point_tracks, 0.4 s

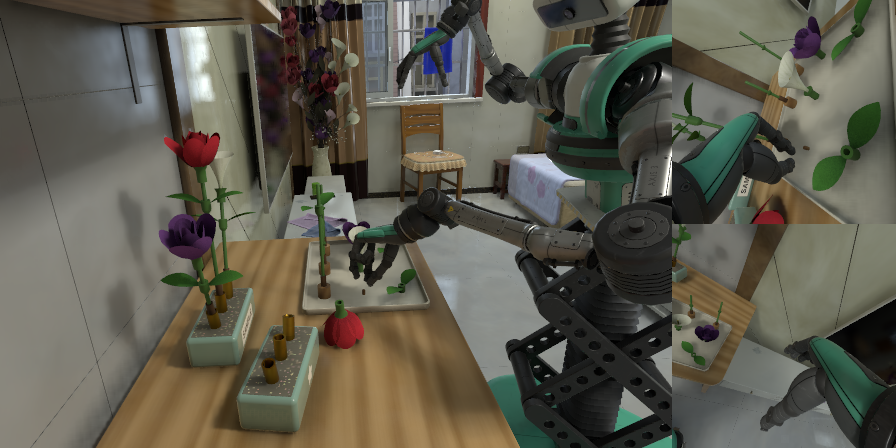R 237 -384 1183, 4 94 34, -98 -2 19, 96, tips 15 -12 123, 21 106 124, 4 106 125, -13 107 122, -28 104 102. L 64 110 902, -32 92 21, 67 38 -64, 9, tips 15 -34 124, 24 -50 126, 6 -65 125, -10 -40 66, -21 -39 59. Base. Camera 472, -4 -94 -34
0: (423.0, 34.5, 1.142)
1: (443.7, 81.5, 1.172)
2: (400.4, 83.1, 1.194)
3: (0.015, -0.012, 0.123)
4: (0.021, 0.106, 0.124)
5: (0.004, 0.106, 0.125)
6: (-0.013, 0.107, 0.122)
7: (-0.028, 0.104, 0.102)
10: (385.8, 222.7, 0.877)
11: (370.6, 279.0, 0.893)
12: (360.7, 272.7, 0.911)
13: (0.015, -0.034, 0.124)
14: (0.024, -0.050, 0.126)
15: (0.006, -0.065, 0.125)
16: (-0.010, -0.040, 0.066)
17: (-0.021, -0.039, 0.059)
base: (0.000, 0.000, 0.000)

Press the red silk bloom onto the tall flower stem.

0: (422.9, 34.6, 1.142)
1: (443.6, 81.5, 1.172)
2: (400.3, 83.1, 1.194)
10: (385.8, 222.6, 0.877)
11: (369.1, 278.0, 0.896)
12: (362.2, 273.6, 0.909)
13: (0.015, -0.041, 0.124)
15: (0.006, -0.057, 0.125)
17: (-0.021, -0.039, 0.060)
